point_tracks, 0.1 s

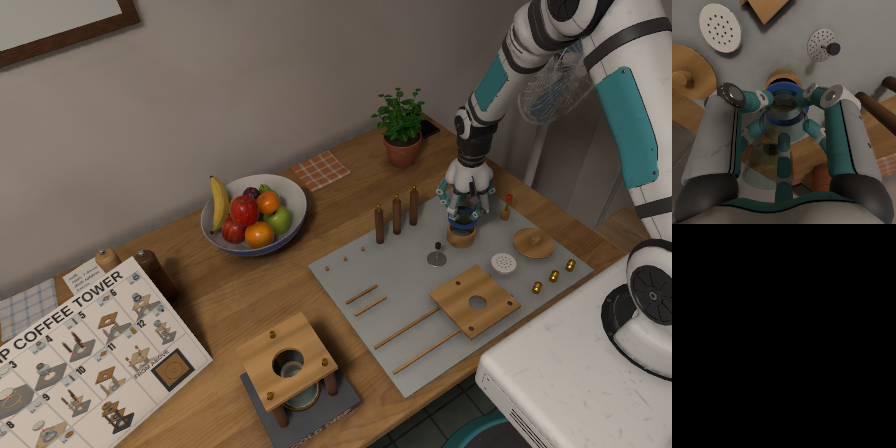R 314 -42 1122, 10 67 73, -51 -59 62, 52, tips 0 -34 147, 32 -10 146, 20 28 146, -20 27 146, -32 -10 146. Base. Camera 949, -10 -67 -73
0: (468.7, 168.6, 1.034)
1: (473.7, 214.5, 1.100)
2: (453.5, 197.8, 1.144)
3: (0.000, -0.034, 0.147)
4: (0.032, -0.010, 0.146)
5: (0.020, 0.028, 0.146)
6: (-0.020, 0.027, 0.146)
7: (-0.032, -0.010, 0.146)
base: (0.000, 0.000, 0.000)

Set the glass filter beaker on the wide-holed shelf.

0: (464.0, 161.5, 0.998)
1: (467.3, 207.6, 1.068)
2: (451.0, 194.1, 1.103)
3: (0.000, -0.020, 0.142)
4: (0.014, -0.005, 0.138)
5: (0.009, 0.013, 0.139)
6: (-0.010, 0.013, 0.139)
7: (-0.013, -0.005, 0.138)
